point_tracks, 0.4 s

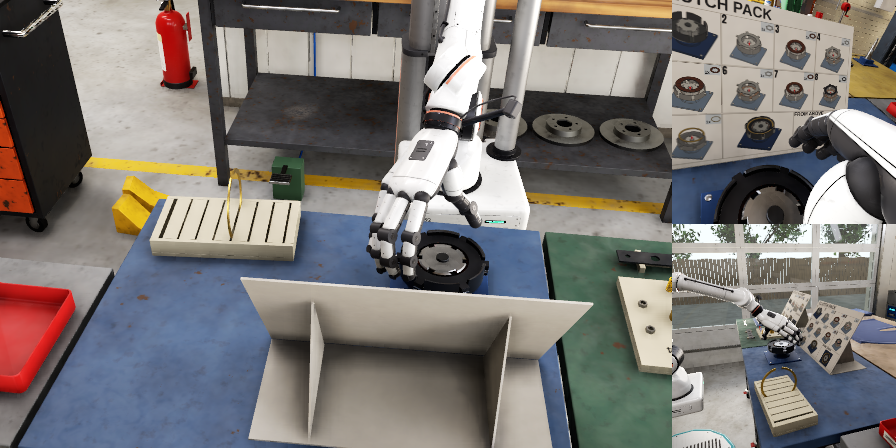R 173 41 1186, 20 91 35, -69 39 -61, 136, tips 21 -35 164, 31 162 168, 6 167 166, -18 168 161, -40 161 136. Base. Camera 850, 1 -79 -61
0: (428.3, 179.7, 1.144)
1: (467.1, 229.2, 1.234)
2: (410.3, 268.1, 1.138)
3: (0.021, -0.035, 0.164)
4: (0.031, 0.162, 0.168)
5: (0.006, 0.167, 0.166)
6: (-0.018, 0.168, 0.161)
7: (-0.040, 0.161, 0.136)
base: (0.000, 0.000, 0.000)

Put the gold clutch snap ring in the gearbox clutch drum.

0: (428.9, 175.1, 1.139)
1: (467.8, 225.1, 1.229)
2: (410.9, 263.9, 1.133)
3: (0.022, -0.032, 0.165)
4: (0.030, 0.163, 0.167)
5: (0.006, 0.164, 0.168)
6: (-0.018, 0.166, 0.162)
7: (-0.040, 0.162, 0.135)
